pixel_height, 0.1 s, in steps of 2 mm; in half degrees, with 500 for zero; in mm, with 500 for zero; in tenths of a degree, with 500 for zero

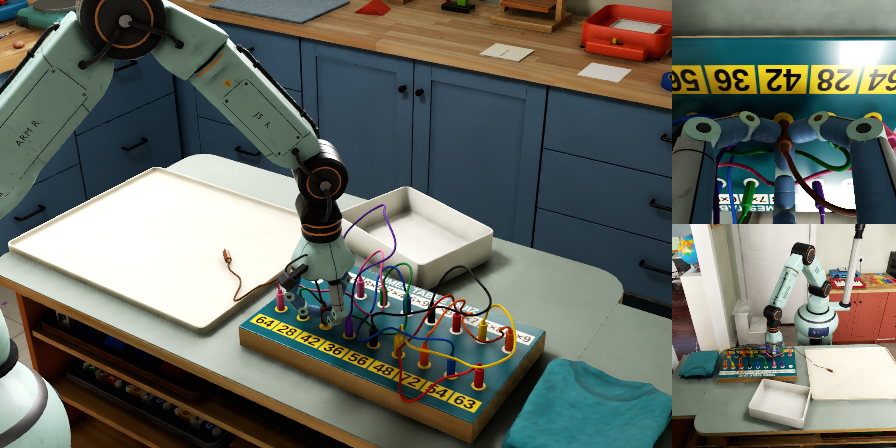R -33 811 1150, 1 100 0, -43 0 90, 7, tips 0 -12 133, 10 6 133, -9 6 132. Base. Camera 1669, -1 49 87, 100 2 0

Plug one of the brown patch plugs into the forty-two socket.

R324316429500500500501t500520485i476485476m523485476 B500500500
